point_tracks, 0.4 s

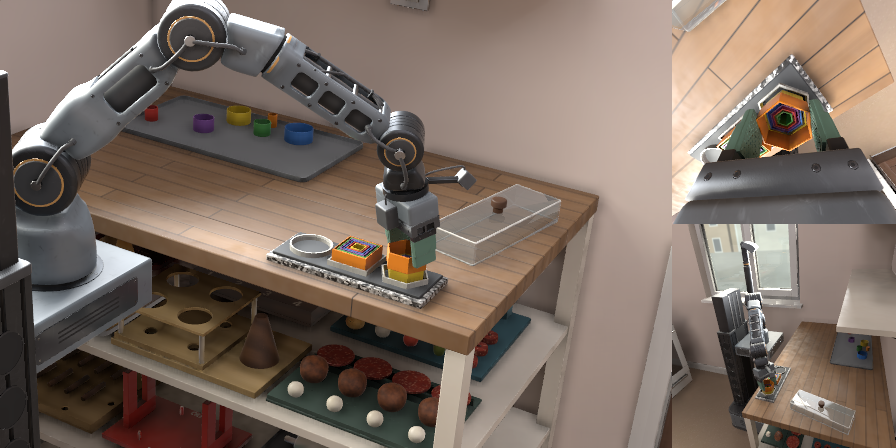R 118 37 1733, 11 85 52, 51 40 -76, 58. Base. Camera 827, 7 -90 -42
0: (404.0, 180.0, 1.671)
1: (396.4, 236.6, 1.763)
2: (424.6, 257.2, 1.703)
base: (0.000, 0.000, 0.000)

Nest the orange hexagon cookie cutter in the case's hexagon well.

0: (402.4, 194.0, 1.681)
1: (395.8, 250.3, 1.770)
2: (421.9, 269.8, 1.715)
